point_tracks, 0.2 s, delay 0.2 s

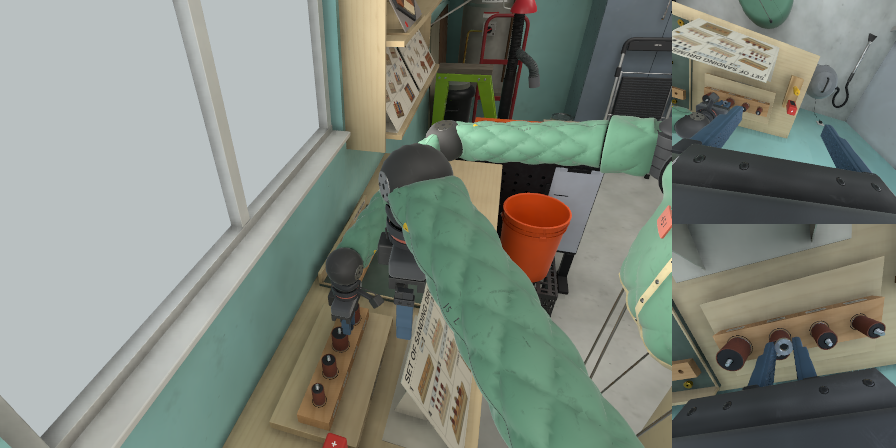R 34 266 1111, 7 80 59, -31 58 -75, 24. L 111 114 637, 7 81 59, -26 58 -77, 110. Base. Camera 1058, -6 -80 -59
0: (345.4, 292.0, 1.040)
1: (350.3, 318.0, 1.128)
2: (345.4, 330.7, 1.095)
10: (411.6, 236.1, 0.567)
11: (402.6, 332.7, 0.587)
12: (413.5, 270.0, 0.687)
base: (0.000, 0.000, 0.000)

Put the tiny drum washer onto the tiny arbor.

0: (324.6, 320.9, 0.975)
1: (330.7, 347.5, 1.059)
2: (325.9, 359.4, 1.032)
10: (411.6, 236.1, 0.566)
11: (402.6, 332.8, 0.587)
12: (413.4, 270.0, 0.687)
